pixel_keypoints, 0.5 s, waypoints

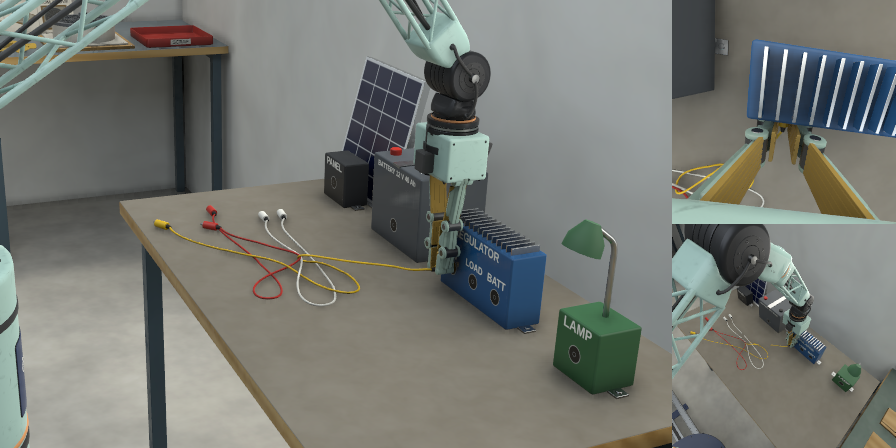R 189 63 1815, -4 94 34, 42 33 -85, 14. Camera 1552, 3 -94 -35

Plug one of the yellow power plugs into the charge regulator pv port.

R613455502605546499610552505
